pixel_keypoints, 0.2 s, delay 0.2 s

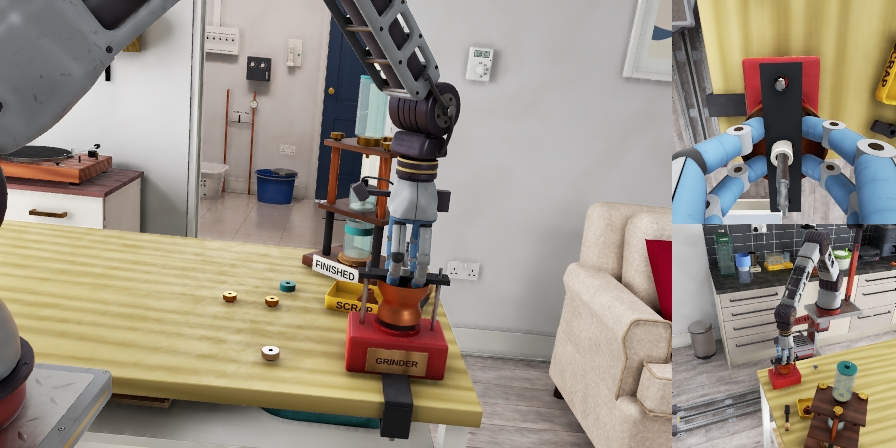R 104 76 924, -8 96 27, 2 -27 96, 24, tips 19 -20 146, 18 20 146, -18 20 146, -18 -20 146. Base. Camera 454, 10 -96 -26

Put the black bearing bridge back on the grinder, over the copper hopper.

R576457500568580497565564502t500499500i500501500m500501500r500499500 B500500500
